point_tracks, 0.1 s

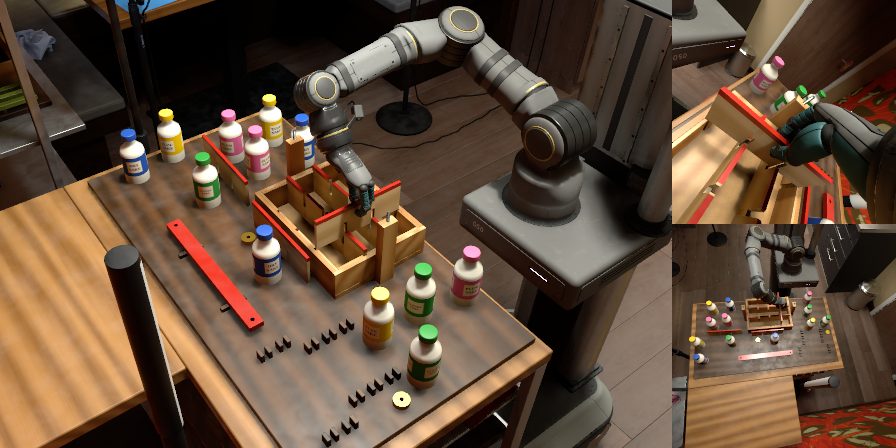R 41 -31 1275, 4 74 67, 53 55 -64, 2, tips 12 31 104, 20 46 106, 5 47 105. Base. Camera 977, 0 -73 -68
0: (356.9, 151.4, 1.194)
1: (354.6, 202.4, 1.282)
2: (361.5, 209.1, 1.267)
3: (0.012, 0.031, 0.104)
4: (0.020, 0.046, 0.106)
5: (0.005, 0.047, 0.105)
base: (0.000, 0.000, 0.000)

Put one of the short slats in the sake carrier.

0: (357.0, 153.1, 1.196)
1: (355.0, 204.3, 1.283)
2: (361.2, 210.3, 1.270)
3: (0.013, 0.038, 0.102)
4: (0.019, 0.041, 0.104)
5: (0.005, 0.044, 0.104)
